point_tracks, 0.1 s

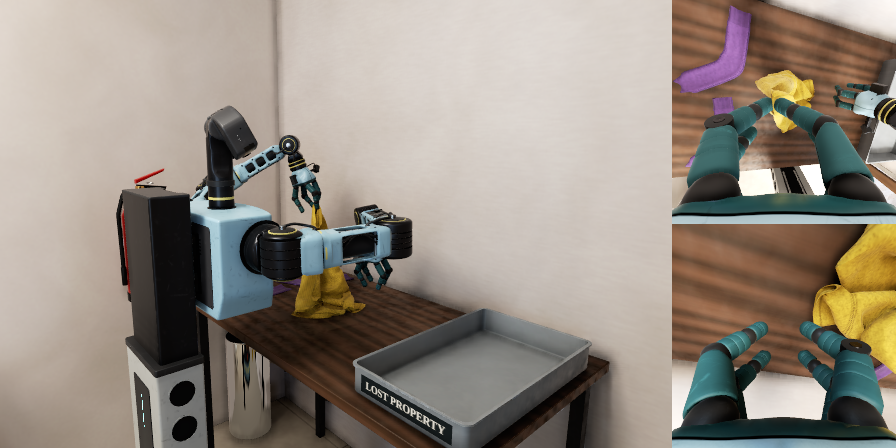R 122 183 1452, 13 93 35, -82 -10 57, 32, tips 19 -24 131, 19 24 131, -19 24 131, -19 -24 131. L -80 -64 1590, 34 92 18, 70 -12 -71, 0, tips 19 -3 129, 19 -18 131, -19 -40 131, -19 37 131. Base. Camera 562, 0 -98 -18
0: (369.6, 246.2, 1.410)
1: (380.5, 282.1, 1.438)
2: (366.3, 279.2, 1.467)
3: (0.019, -0.024, 0.131)
4: (0.019, 0.024, 0.131)
5: (-0.019, 0.024, 0.131)
6: (-0.019, -0.024, 0.131)
10: (299.5, 171.8, 1.569)
11: (313.7, 204.0, 1.583)
12: (309.9, 204.9, 1.597)
13: (0.019, -0.003, 0.129)
14: (0.019, -0.018, 0.131)
15: (-0.019, -0.040, 0.131)
16: (-0.019, 0.037, 0.131)
base: (0.000, 0.000, 0.000)

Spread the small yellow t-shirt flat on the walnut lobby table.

0: (364.9, 251.4, 1.444)
1: (376.4, 286.8, 1.466)
2: (364.2, 283.2, 1.502)
3: (0.019, -0.024, 0.132)
4: (0.019, 0.025, 0.131)
10: (299.5, 171.8, 1.569)
11: (313.8, 203.9, 1.582)
12: (309.9, 204.8, 1.597)
13: (0.019, -0.010, 0.126)
14: (0.019, -0.002, 0.125)
